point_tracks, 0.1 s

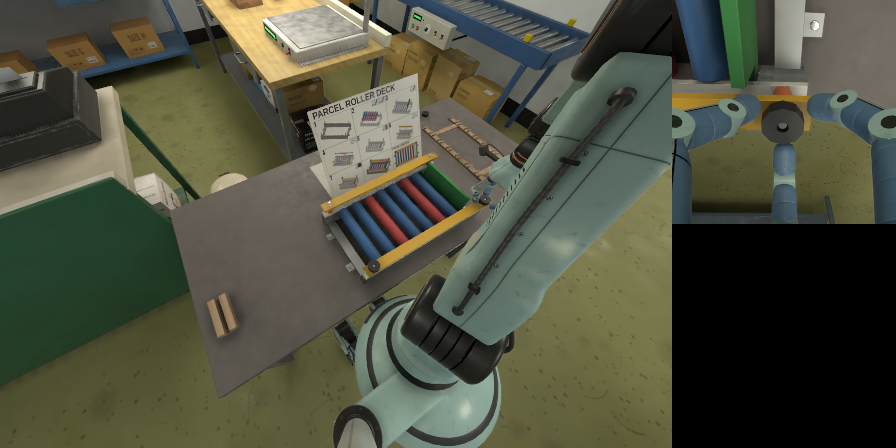R 443 -75 661, 0 50 87, 100 -3 1, 39, tips 0 -27 146, 24 13 146, -24 14 146. Base. Head -31 60. Camera 645, 0 -50 -87
0: (512.8, 168.8, 0.557)
1: (475.2, 197.8, 0.661)
2: (494.8, 197.2, 0.662)
3: (0.000, -0.027, 0.146)
4: (0.024, 0.013, 0.146)
5: (-0.024, 0.014, 0.146)
base: (0.000, 0.000, 0.000)
head: (-0.539, 1.050)

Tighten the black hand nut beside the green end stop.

0: (512.9, 168.8, 0.557)
1: (476.0, 197.8, 0.661)
2: (494.1, 197.2, 0.662)
3: (0.000, -0.023, 0.146)
4: (0.021, 0.011, 0.146)
5: (-0.020, 0.011, 0.146)
head: (-0.537, 1.050)
